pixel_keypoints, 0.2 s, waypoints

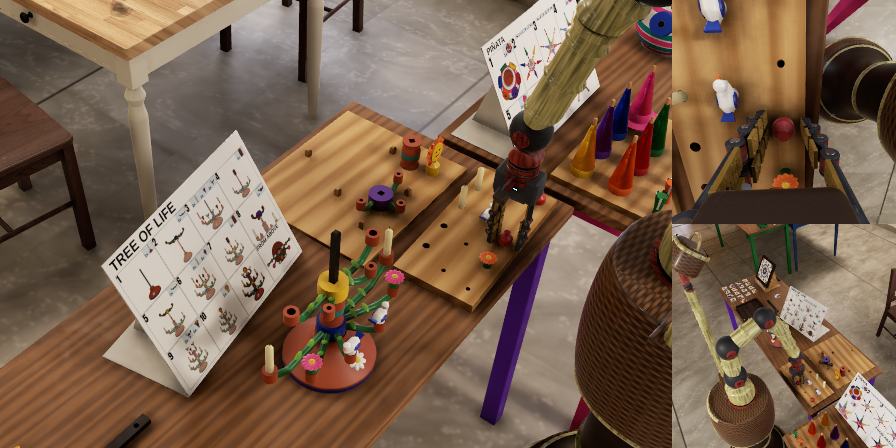R 357 24 1943, -4 72 69, 82 41 -39, 43. Base. Camera 1387, 4 -72 -69

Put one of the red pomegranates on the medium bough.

R679452500660510497677522502 B500500500
